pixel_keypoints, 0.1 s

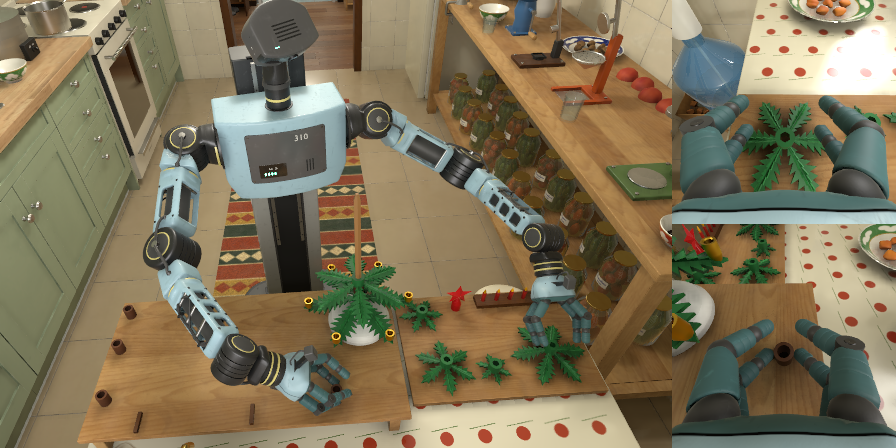R 6 319 903, 83 37 42, 7 67 -74, 21, tips 19 -18 131, 19 20 131, -19 19 131, -19 -20 131. L 482 246 992, 7 97 -22, -100 6 -3, 72, tips 19 44 131, 19 -44 131, -19 -45 131, -19 44 131. Base. Camera 948, -2 -74 -67

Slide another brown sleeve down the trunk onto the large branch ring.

R448720500501729497503754503t500503499i500495499m500496499r500505499 L712585500700671500743666500t500500500i500500500m500500499r500501500 B500500500
